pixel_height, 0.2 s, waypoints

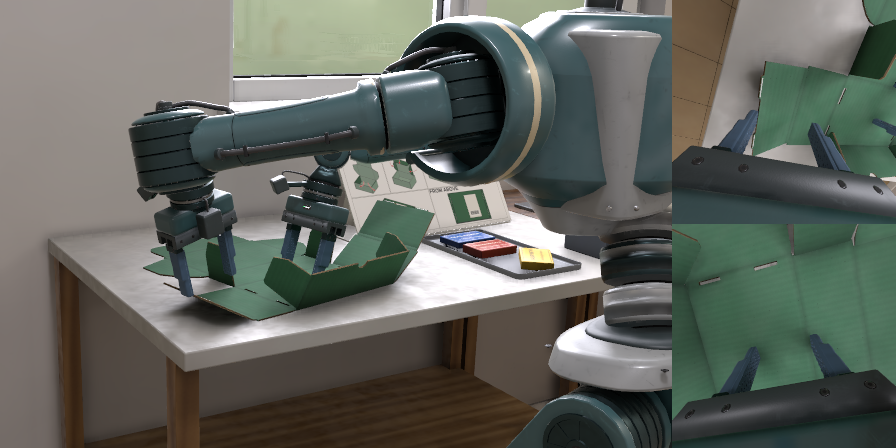R -45 447 1510, -22 95 -22, -70 0 71, 70. L -178 406 1321, 16 97 17, 70 -23 67, 70. Base. Camera 465, 1 23 97, 100 -3 0

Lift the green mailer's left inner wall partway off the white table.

R300276006500500499501 L200295031500500500499 B499500500
